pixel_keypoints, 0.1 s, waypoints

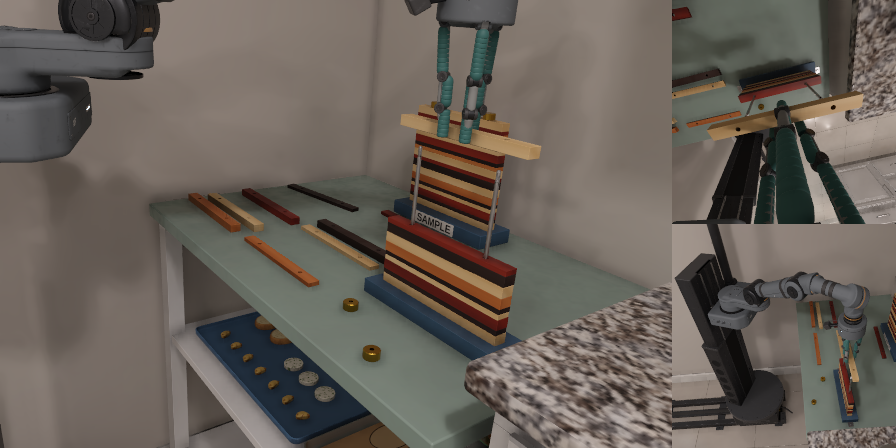R 171 -130 818, -6 94 33, 90 19 -38, 32. Base. Camera 442, 5 -94 -34

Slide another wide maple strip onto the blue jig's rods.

R631240500603371499634379502 B500500500
